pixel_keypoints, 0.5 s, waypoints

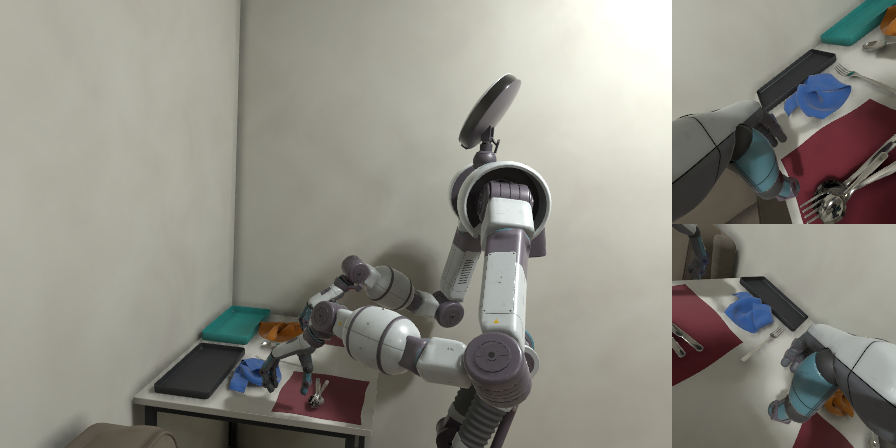R -56 379 1615, -5 99 15, -99 -4 -13, 65, tips 22 15 153, 30 100 155, 6 100 155. L -133 453 1276, -6 99 14, 97 9 -22, 68, tips 21 -14 153, 29 -101 154, 6 -103 154. Base. Camera 704, 6 -99 -14

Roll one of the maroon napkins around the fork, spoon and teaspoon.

R478622463487673462466672464t500507500i500491500m500492500 L452680498462744497438737498t500493500i500508500m500509500 B500500500
